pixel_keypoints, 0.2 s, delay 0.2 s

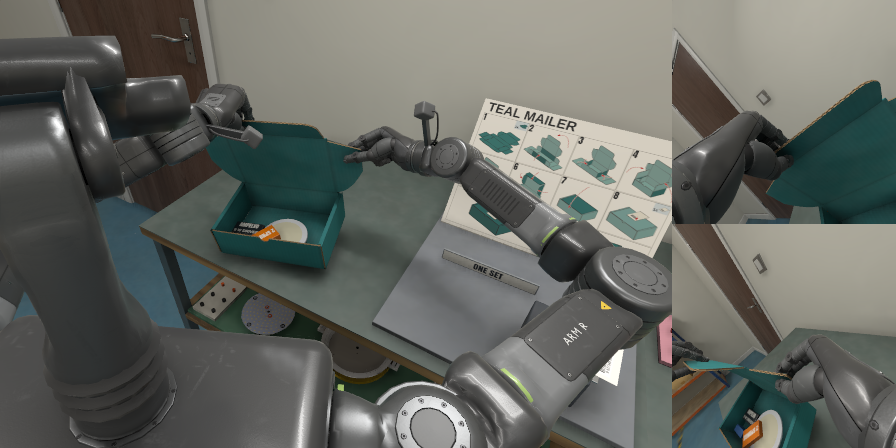R 28 -139 804, -91 25 33, 7 -69 72, 0, tips 13 39 124, 23 49 125, 3 52 125, -10 43 56, -22 42 51. L -177 -193 780, 9 18 98, -16 97 -16, 0, tips 14 -38 124, 25 -50 125, 2 -50 124, -10 -43 56, -22 -42 51. Base. Camera 1441, 3 -76 -65

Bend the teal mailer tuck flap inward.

R573382560518412537517403536t503531485i495483491m502487493r500499500l500500500 L407321501417372501418358502t502469485i493519490m503512493r500501500l501501501 B500500500
